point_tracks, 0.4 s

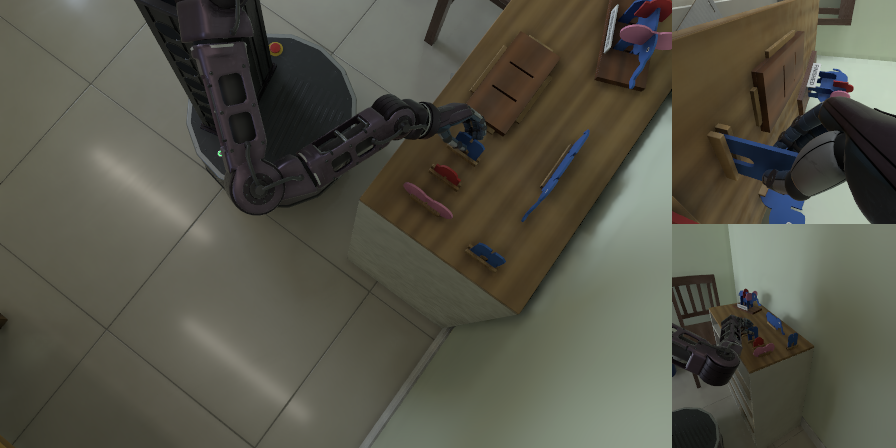R 251 -160 1145, 59 57 57, 60 -78 17, 15, tips 13 26 105, 18 53 105, 3 53 106, -10 53 102, -23 55 92. Base. Camera 1948, 1 -21 -98
0: (434.7, 96.0, 1.077)
1: (460.6, 146.3, 1.142)
2: (470.7, 132.5, 1.148)
3: (0.013, 0.026, 0.105)
4: (0.018, 0.053, 0.105)
5: (0.003, 0.053, 0.106)
6: (-0.010, 0.053, 0.102)
7: (-0.023, 0.055, 0.092)
base: (0.000, 0.000, 0.000)

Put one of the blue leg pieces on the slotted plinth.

0: (434.5, 98.9, 1.086)
1: (460.7, 148.1, 1.152)
2: (469.8, 135.6, 1.157)
3: (0.013, 0.029, 0.103)
4: (0.018, 0.053, 0.106)
5: (0.003, 0.051, 0.105)
6: (-0.010, 0.052, 0.102)
